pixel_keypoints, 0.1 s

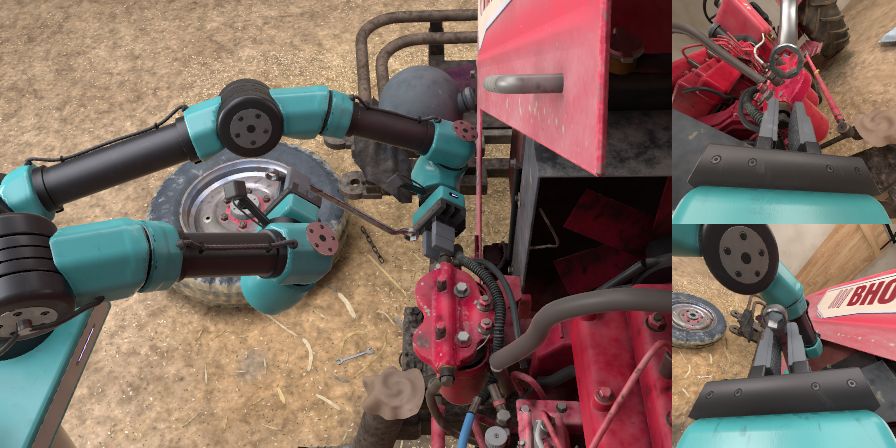R -64 -63 1255, 9 -73 68, 58 -52 -63, 12. L 174 42 1388, -8 74 -66, -46 56 69, 16. Camera 1972, -9 -67 -74

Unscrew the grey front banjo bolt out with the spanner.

R447525500454443497461432503 L603458498591541498615525497
